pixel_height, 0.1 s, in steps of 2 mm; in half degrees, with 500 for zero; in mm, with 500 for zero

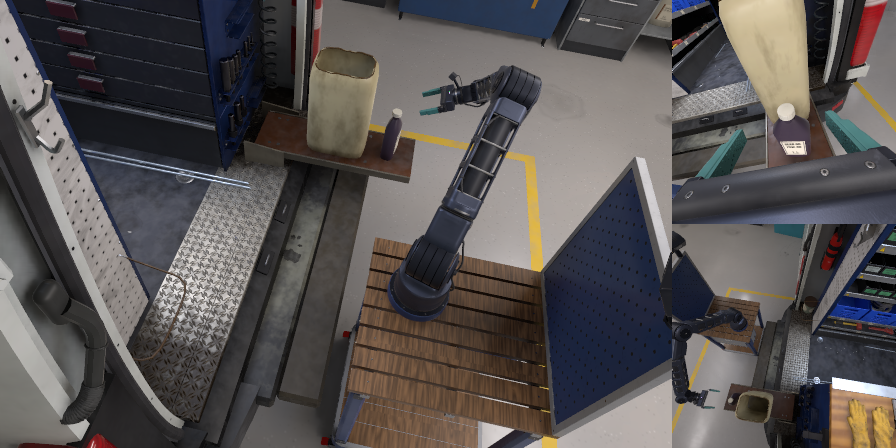R 464 1229 1556, -86 47 18, 20 0 98, 110. Camera 2241, 7 80 60, 100 -9 0

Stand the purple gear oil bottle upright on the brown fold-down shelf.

done
